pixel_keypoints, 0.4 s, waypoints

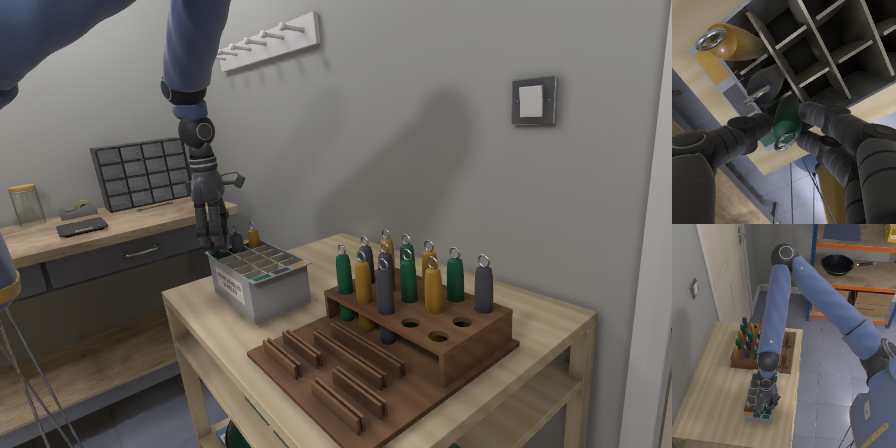R -281 42 1002, 9 93 34, 0 35 -94, 24, tips 0 -23 176, 15 24 177, -15 24 178. Base. Camera 432, -10 -95 -28

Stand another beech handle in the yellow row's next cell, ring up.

R373443496385509499380521492t500497500i500501500m500501500 B500500500
